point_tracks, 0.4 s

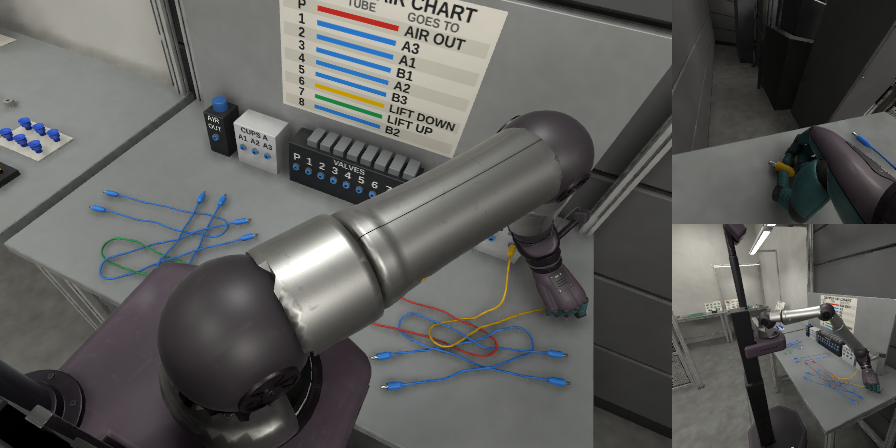R 484 170 834, 29 48 83, 42 71 -56, 0, tips 18 35 105, 19 56 107, 7 44 68, -10 40 60, -21 40 54. Base. Camera 1584, 7 -65 -76
0: (571.4, 281.8, 0.734)
1: (555.9, 298.0, 0.839)
2: (562.9, 305.6, 0.828)
3: (0.018, 0.035, 0.105)
4: (0.019, 0.056, 0.107)
5: (0.007, 0.044, 0.068)
6: (-0.010, 0.040, 0.060)
7: (-0.021, 0.040, 0.054)
base: (0.000, 0.000, 0.000)

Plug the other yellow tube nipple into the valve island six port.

0: (572.5, 279.5, 0.729)
1: (556.6, 296.0, 0.834)
2: (563.6, 303.6, 0.823)
3: (0.020, 0.050, 0.098)
4: (0.022, 0.042, 0.098)
5: (0.007, 0.044, 0.064)
6: (-0.010, 0.041, 0.057)
7: (-0.021, 0.041, 0.052)
